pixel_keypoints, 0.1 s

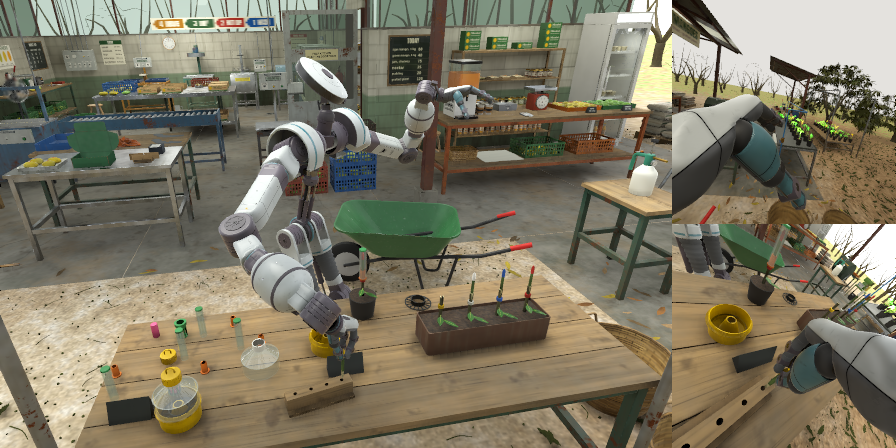R 18 387 1259, 0 91 41, 63 -32 71, 0, tips 21 50 154, 35 68 155, 9 68 155. L 640 -527 1890, 60 74 -31, -80 58 -17, 119, tips 21 13 152, 30 -130 154, 6 -130 154. Base. Camera 1041, -2 -91 -42

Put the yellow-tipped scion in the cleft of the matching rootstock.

R515620501512671501516667501t501504498i499497499m500498499 L622299500 B500500500
